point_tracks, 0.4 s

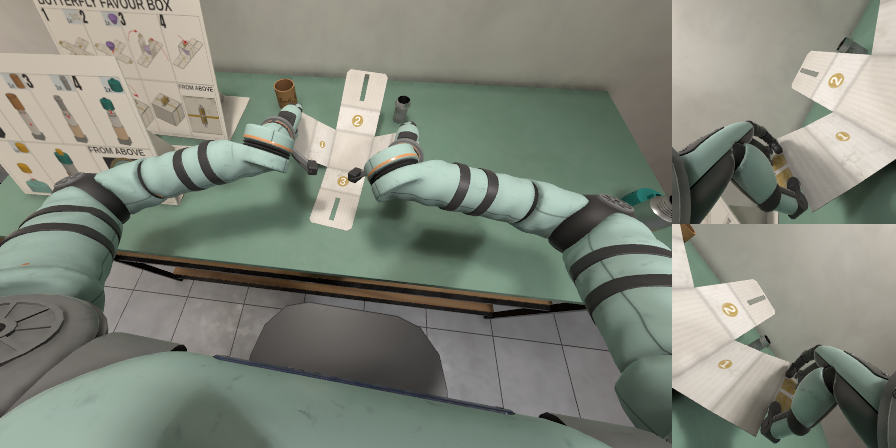R 155 -160 511, 33 6 94, 23 -97 -2, 24, tips 13 15 91, 13 64 92, 5 38 52. L -100 -219 547, -13 -5 99, -23 97 2, 24, tips 14 -15 91, 13 -64 92, 5 -38 53. Base. Camera 495, -3 -42 -91
0: (402.1, 126.1, 0.398)
1: (402.7, 160.5, 0.511)
2: (407.4, 141.3, 0.511)
3: (0.013, 0.015, 0.091)
4: (0.013, 0.064, 0.092)
5: (0.005, 0.038, 0.052)
10: (289.7, 107.9, 0.429)
11: (290.7, 139.4, 0.548)
12: (294.8, 121.4, 0.547)
13: (0.014, -0.015, 0.091)
14: (0.013, -0.064, 0.092)
15: (0.005, -0.038, 0.053)
base: (0.000, 0.000, 0.000)

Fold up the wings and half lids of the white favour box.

0: (403.1, 142.5, 0.395)
1: (405.3, 163.9, 0.509)
2: (408.5, 150.8, 0.505)
3: (0.014, 0.023, 0.089)
4: (0.014, 0.056, 0.089)
10: (287.9, 122.9, 0.426)
11: (291.5, 142.9, 0.545)
12: (293.7, 130.6, 0.542)
13: (0.014, -0.023, 0.089)
14: (0.014, -0.056, 0.089)
